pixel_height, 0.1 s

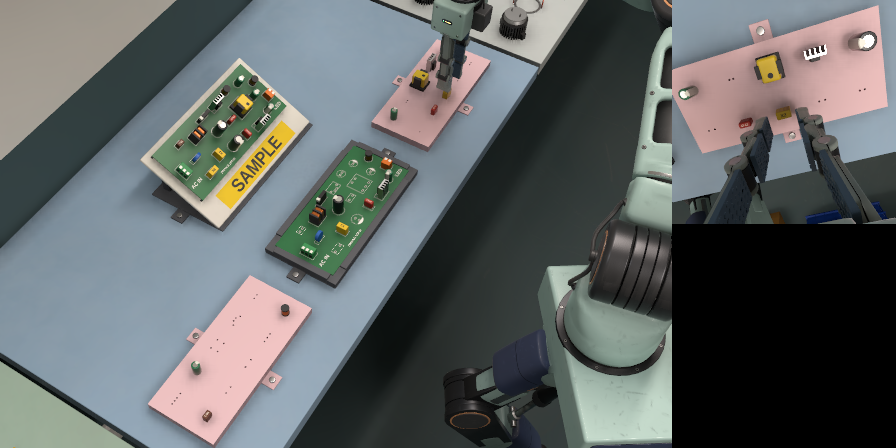R 205 1086 1120, 0 100 -1, 53 1 85, 30. Base. Camera 1158, 0 81 59, 100 0 0

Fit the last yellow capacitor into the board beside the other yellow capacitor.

R448079053501499500500 B500500500
